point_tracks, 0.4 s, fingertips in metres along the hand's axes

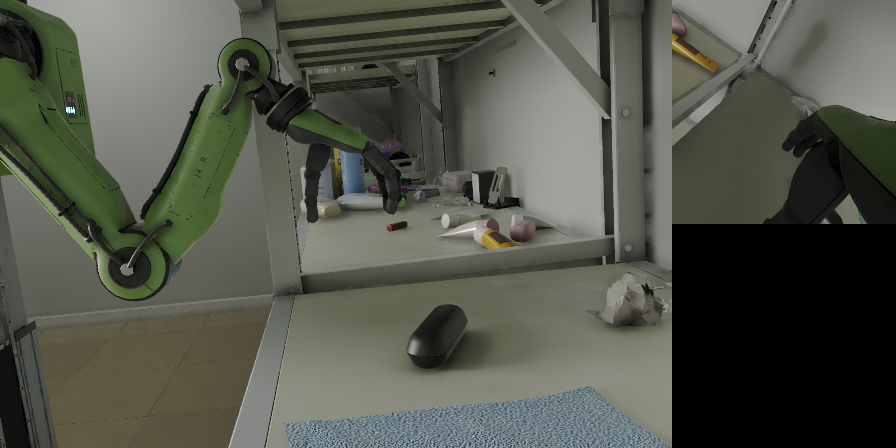R 20 -21 807, 14 98 16, 99 -13 -3, 87, tips 15 -4 124, 21 97 125, 4 99 125, -12 99 122. Camera 261, -10 -98 -16
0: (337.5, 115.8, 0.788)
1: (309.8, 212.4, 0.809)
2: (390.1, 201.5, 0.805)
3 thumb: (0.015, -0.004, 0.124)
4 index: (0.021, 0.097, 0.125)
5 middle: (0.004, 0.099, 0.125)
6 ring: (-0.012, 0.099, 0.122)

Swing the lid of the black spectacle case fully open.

0: (342.4, 139.3, 0.749)
1: (345.4, 239.2, 0.776)
2: (405.6, 219.6, 0.759)
3 thumb: (0.015, 0.010, 0.124)
4 index: (0.021, 0.086, 0.126)
5 middle: (0.004, 0.090, 0.125)
6 ring: (-0.012, 0.085, 0.122)
